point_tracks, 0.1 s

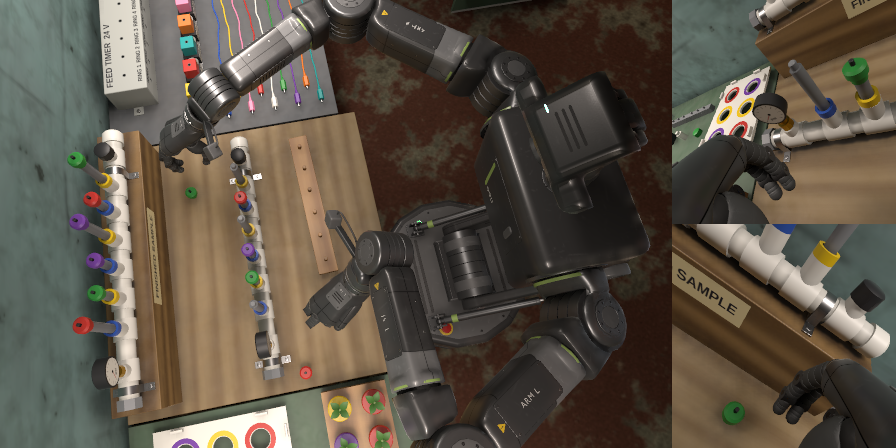R -315 -134 976, 2 34 94, -98 18 -4, 42, tips 15 18 124, 23 75 125, 6 74 125, -10 40 66, -21 39 60. L -14 154 871, 0 27 96, 75 -63 18, 40, tips 15 -19 124, 24 -74 125, 6 -75 126, -10 -40 66, -21 -39 59. Base. Camera 991, 0 -28 -96
0: (171.0, 132.6, 0.863)
1: (205.1, 159.4, 0.977)
2: (177.1, 164.3, 0.975)
3: (0.015, 0.018, 0.124)
4: (0.023, 0.075, 0.125)
5: (0.006, 0.074, 0.125)
6: (-0.010, 0.040, 0.066)
7: (-0.021, 0.039, 0.060)
10: (327.1, 294.6, 0.756)
11: (339.6, 291.8, 0.877)
12: (316.2, 312.2, 0.866)
13: (0.015, -0.019, 0.124)
14: (0.024, -0.074, 0.125)
15: (0.006, -0.075, 0.126)
16: (-0.010, -0.040, 0.066)
17: (-0.021, -0.039, 0.059)
base: (0.000, 0.000, 0.000)

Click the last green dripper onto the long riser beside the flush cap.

0: (165.5, 158.7, 0.873)
1: (197.7, 179.7, 0.990)
2: (172.8, 184.0, 0.987)
3: (0.015, 0.020, 0.124)
4: (0.023, 0.073, 0.125)
5: (0.006, 0.073, 0.125)
6: (-0.010, 0.041, 0.066)
7: (-0.022, 0.039, 0.059)
10: (327.2, 294.9, 0.755)
11: (339.7, 292.0, 0.876)
12: (316.3, 312.5, 0.865)
13: (0.015, -0.019, 0.125)
14: (0.024, -0.075, 0.125)
16: (-0.010, -0.040, 0.067)
